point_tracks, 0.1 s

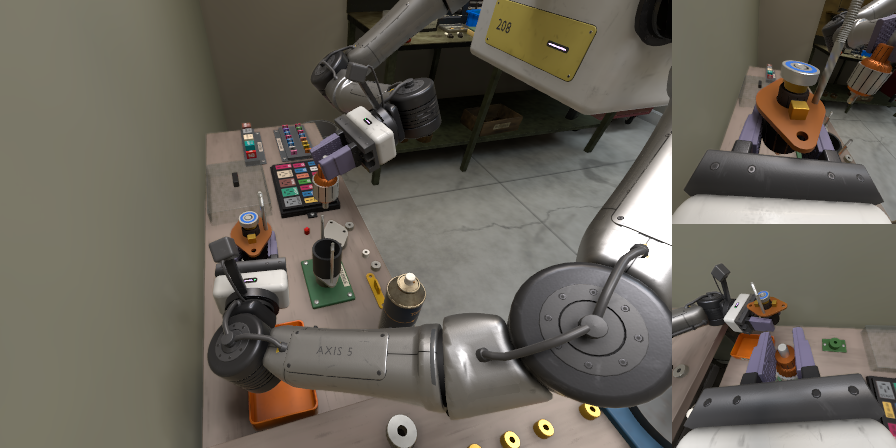R -18 -98 514, -85 52 -9, -46 -65 61, 24. L -127 35 508, -15 -68 71, 99 -8 13, 43. Base. Camera 591, 3 -73 -69
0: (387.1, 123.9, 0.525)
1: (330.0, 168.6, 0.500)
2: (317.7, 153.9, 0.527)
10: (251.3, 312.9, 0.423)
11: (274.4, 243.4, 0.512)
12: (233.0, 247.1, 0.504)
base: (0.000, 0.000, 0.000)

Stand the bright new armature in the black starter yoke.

0: (389.7, 137.8, 0.536)
1: (329.0, 175.4, 0.517)
2: (323.9, 168.8, 0.530)
10: (251.1, 312.8, 0.422)
11: (271.1, 243.5, 0.511)
12: (236.0, 246.7, 0.504)
